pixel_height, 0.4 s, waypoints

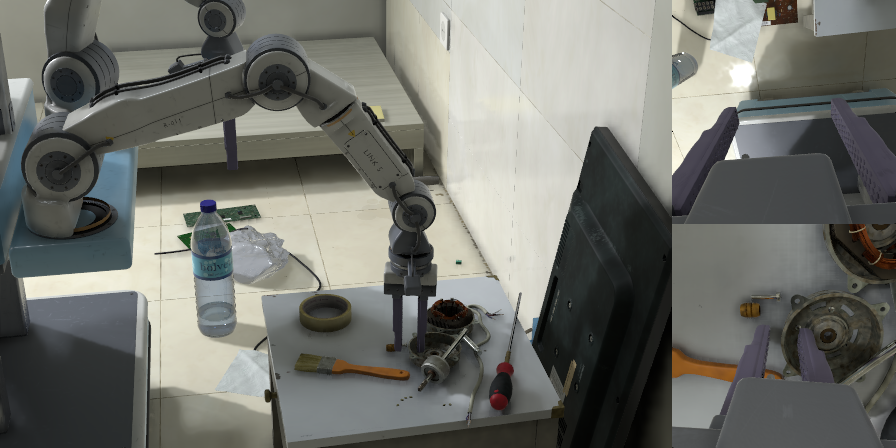R 99 968 1526, 0 100 0, 99 0 -12, 24. L -196 743 1793, 0 100 0, 14 0 -99, 80. Camera 996, -1 44 90, 100 2 0

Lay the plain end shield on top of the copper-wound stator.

R409343026500500500476 L230151253
